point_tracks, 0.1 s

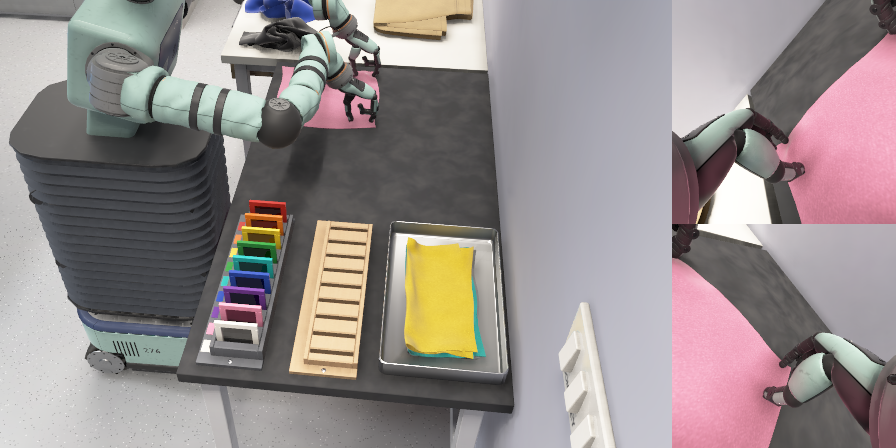R 59 -247 1632, -1 72 70, 100 6 -4, 21, tips 13 16 105, 13 63 106, 5 37 62. L 73 -381 1771, -1 72 70, -100 -6 5, 20, tips 13 -17 104, 13 -63 105, 5 -37 63. Base. Camera 973, 0 -72 -70
0: (362.4, 71.8, 1.549)
1: (351.5, 116.2, 1.633)
2: (369.1, 117.1, 1.631)
3: (0.013, 0.016, 0.105)
4: (0.013, 0.063, 0.106)
5: (0.005, 0.037, 0.062)
10: (365.9, 28.4, 1.688)
11: (356.1, 71.3, 1.772)
12: (372.2, 72.1, 1.770)
13: (0.013, -0.017, 0.104)
14: (0.013, -0.063, 0.105)
15: (0.005, -0.037, 0.063)
base: (0.000, 0.000, 0.000)

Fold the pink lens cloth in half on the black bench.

0: (362.8, 73.0, 1.550)
1: (351.6, 117.2, 1.635)
2: (369.1, 118.2, 1.633)
3: (0.012, 0.016, 0.105)
4: (0.012, 0.063, 0.105)
5: (0.005, 0.036, 0.062)
10: (366.1, 29.6, 1.690)
11: (356.0, 72.4, 1.774)
12: (372.0, 73.2, 1.773)
14: (0.013, -0.062, 0.106)
